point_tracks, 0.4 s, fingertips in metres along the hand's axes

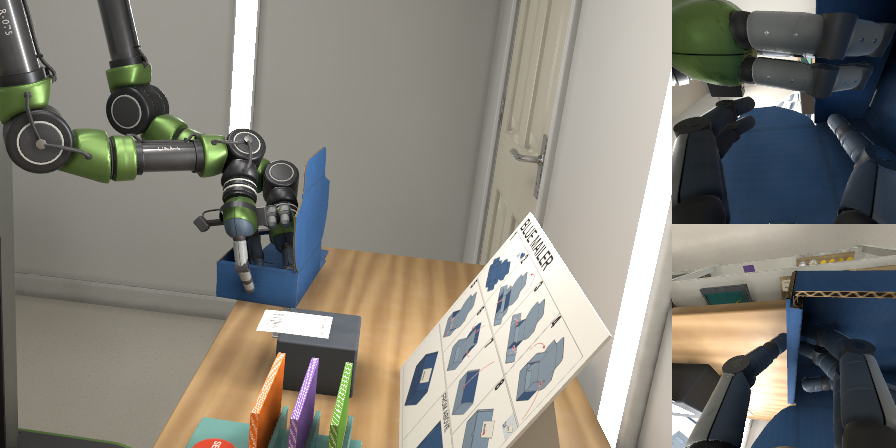R -152 105 1298, 11 99 12, 10 -13 99, 5, tips 0 0 145, 12 23 146, -12 21 146. L -94 38 1309, 4 23 -97, 16 96 23, 81, tips 0 58 144, 12 -40 146, -12 -40 147. Base. Camera 503, 9 -96 -27
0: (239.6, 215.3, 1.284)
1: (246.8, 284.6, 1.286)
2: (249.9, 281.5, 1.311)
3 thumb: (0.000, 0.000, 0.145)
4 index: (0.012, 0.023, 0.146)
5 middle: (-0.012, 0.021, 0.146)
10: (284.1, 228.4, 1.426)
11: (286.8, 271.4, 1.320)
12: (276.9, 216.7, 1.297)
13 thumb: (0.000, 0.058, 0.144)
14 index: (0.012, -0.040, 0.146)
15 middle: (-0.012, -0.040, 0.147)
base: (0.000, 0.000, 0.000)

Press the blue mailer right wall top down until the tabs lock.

0: (239.3, 215.7, 1.285)
1: (246.8, 284.6, 1.289)
2: (249.3, 282.3, 1.308)
3 thumb: (0.000, 0.007, 0.142)
4 index: (0.012, 0.019, 0.145)
5 middle: (-0.012, 0.015, 0.145)
10: (284.1, 229.5, 1.420)
11: (292.2, 273.0, 1.321)
12: (280.6, 230.0, 1.293)
13 thumb: (0.000, 0.041, 0.146)
